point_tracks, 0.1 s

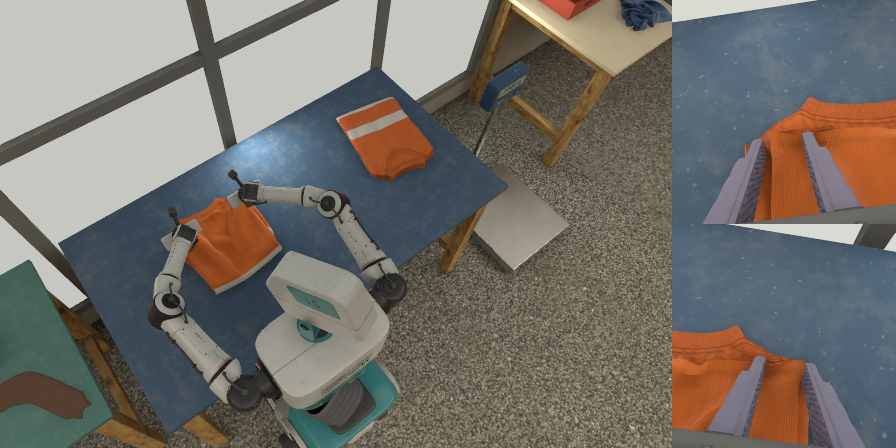R -372 -103 1954, -38 0 93, 79 -53 32, 41. L -570 37 1869, -37 0 93, 79 -53 31, 41. Base. Camera 1684, 3 -49 -87
0: (242.9, 193.9, 1.843)
1: (229.2, 199.7, 1.944)
2: (242.9, 191.5, 1.964)
10: (179.9, 233.9, 1.758)
11: (184.2, 228.7, 1.879)
12: (169.3, 237.7, 1.859)
base: (0.000, 0.000, 0.000)

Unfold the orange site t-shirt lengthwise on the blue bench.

0: (242.8, 193.8, 1.843)
1: (229.2, 199.7, 1.944)
2: (242.9, 191.5, 1.964)
10: (179.9, 233.8, 1.757)
11: (184.2, 228.7, 1.879)
12: (169.3, 237.7, 1.859)
